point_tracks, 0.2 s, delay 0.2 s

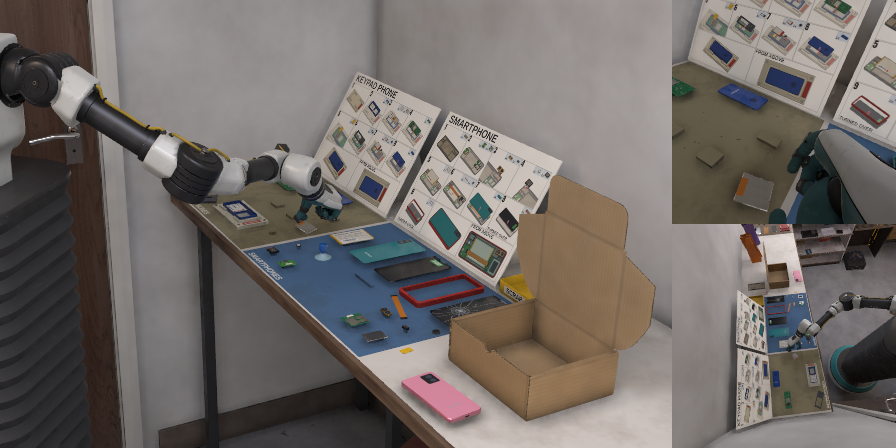R -55 -14 2449, -28 69 67, 78 -24 58, 25, tips 17 19 107, 16 74 107, 6 44 74, -10 40 66, -22 39 59. Base. Camera 956, 1 -93 -38
0: (325.7, 181.1, 2.369)
1: (304.3, 219.4, 2.437)
2: (319.2, 214.9, 2.462)
3: (0.017, 0.019, 0.107)
4: (0.016, 0.074, 0.107)
5: (0.006, 0.044, 0.074)
6: (-0.010, 0.040, 0.066)
7: (-0.022, 0.039, 0.059)
base: (0.000, 0.000, 0.000)

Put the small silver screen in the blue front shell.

0: (320.8, 193.9, 2.409)
1: (298.2, 230.1, 2.477)
2: (311.4, 224.0, 2.506)
3: (0.016, 0.019, 0.107)
6: (-0.010, 0.040, 0.065)
7: (-0.021, 0.039, 0.059)
